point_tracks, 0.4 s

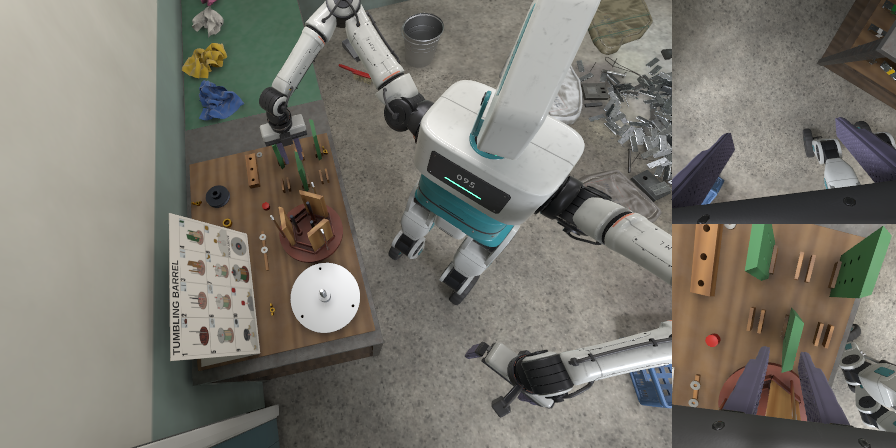R -143 -223 1167, 9 40 91, 96 -29 3, 37. L 377 353 818, 9 40 91, -76 -57 32, 128. Base. Camera 1163, -10 -40 -91
0: (284.4, 133.8, 1.057)
1: (284.2, 158.9, 1.166)
2: (300.5, 154.0, 1.168)
10: (514.4, 372.8, 0.709)
11: (467.4, 351.3, 0.842)
12: (524.5, 395.7, 0.794)
base: (0.000, 0.000, 0.000)

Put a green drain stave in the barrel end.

0: (286.8, 132.8, 1.068)
1: (286.5, 157.1, 1.178)
2: (302.9, 153.4, 1.178)
10: (514.1, 372.8, 0.709)
11: (467.3, 351.4, 0.842)
12: (524.3, 395.8, 0.794)
